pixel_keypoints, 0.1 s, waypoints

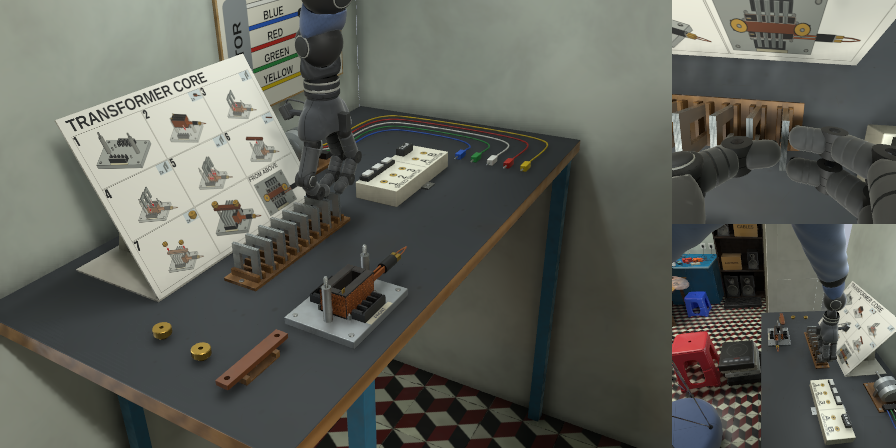R -14 -55 1224, 5 89 46, 55 -41 73, 5, tips 0 -14 158, 15 13 160, -15 13 160. Camera 1390, -5 -89 -46

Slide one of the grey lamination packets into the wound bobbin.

R487356500488455502494449498t500505500i500495500m500495500
